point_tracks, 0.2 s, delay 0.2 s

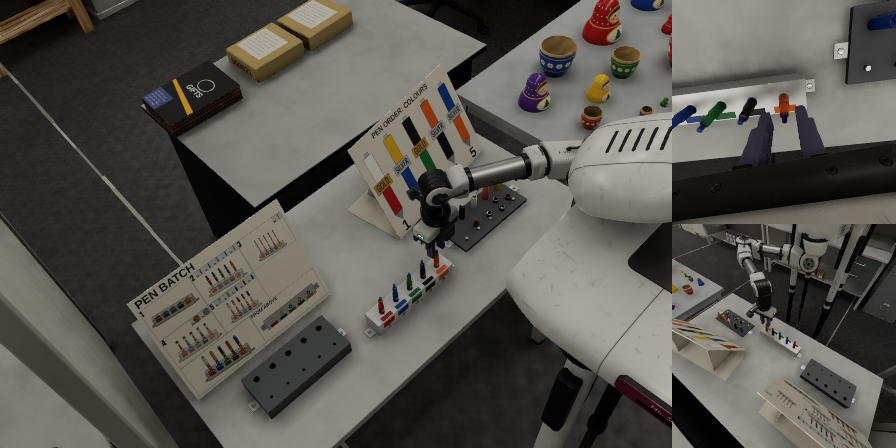R 246 60 1531, 13 63 77, 68 -62 39, 27. Base. Camera 1362, -13 -63 -77
0: (434.5, 216.6, 1.439)
1: (429.1, 253.5, 1.522)
2: (440.7, 241.5, 1.540)
base: (0.000, 0.000, 0.000)

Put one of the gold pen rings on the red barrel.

0: (445.1, 197.2, 1.434)
1: (438.3, 234.8, 1.518)
2: (451.3, 223.8, 1.534)
